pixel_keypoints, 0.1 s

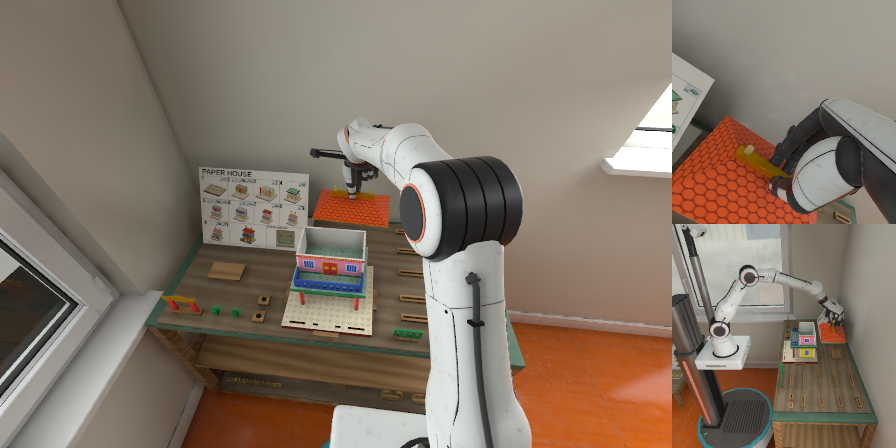R 58 -110 948, 0 71 71, 18 -70 69, 8, tips 21 49 176, 33 78 178, 9 79 178, -14 60 80, -31 59 72. Base. Camera 1615, 0 -72 -70

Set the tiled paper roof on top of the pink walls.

R518397437516449444517444438t503526490i497486495m499487494r500500500l501500500 B500500500
